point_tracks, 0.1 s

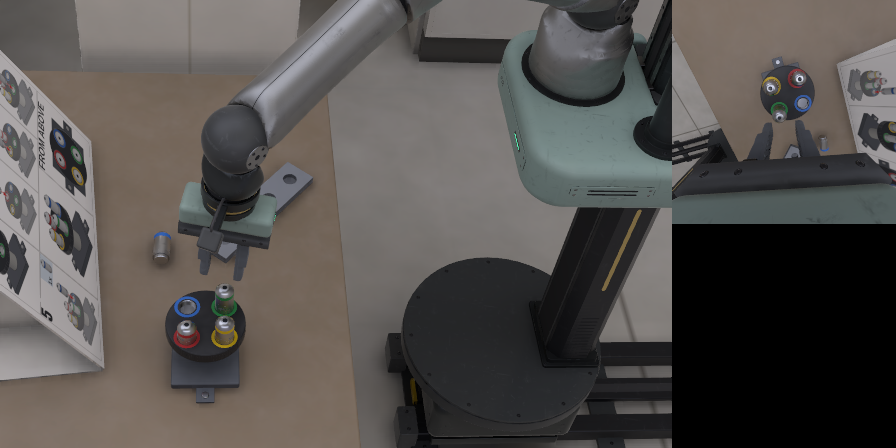R -144 54 1419, -14 67 73, -98 -18 -3, 32. Camera 1273, 9 -65 -76
0: (228.1, 200.9, 1.331)
1: (241.4, 269.0, 1.419)
2: (201.1, 261.6, 1.418)

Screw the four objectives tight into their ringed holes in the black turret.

0: (232.1, 185.1, 1.346)
1: (234.6, 253.0, 1.436)
2: (194.9, 253.8, 1.418)
